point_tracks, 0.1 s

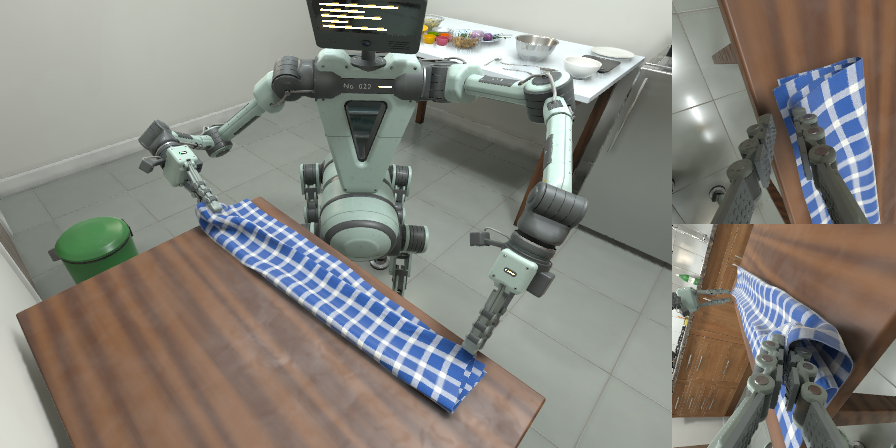R -275 -37 869, 65 71 -26, -43 63 65, 2. L 231 188 636, -34 88 32, -64 3 -77, 20. Camera 1339, 2 -77 -63
0: (182.7, 170.0, 0.900)
1: (213.3, 203.1, 0.862)
2: (211.0, 209.6, 0.876)
10: (512.0, 276.3, 0.597)
11: (471.5, 340.9, 0.621)
12: (480.2, 334.6, 0.651)

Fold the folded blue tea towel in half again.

0: (182.7, 170.0, 0.900)
1: (213.4, 202.5, 0.861)
2: (210.9, 210.0, 0.877)
10: (511.7, 277.1, 0.597)
11: (471.6, 341.8, 0.621)
12: (480.1, 335.7, 0.651)
